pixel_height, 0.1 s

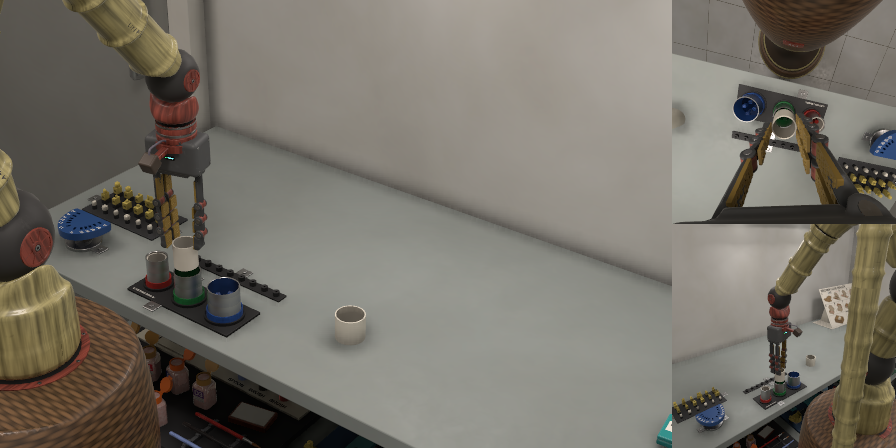R -244 931 1569, 0 100 0, -93 0 37, 39. Base. Camera 1063, 0 50 86, 100 0 0

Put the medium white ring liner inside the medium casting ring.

R183234129500500501494 B500500500
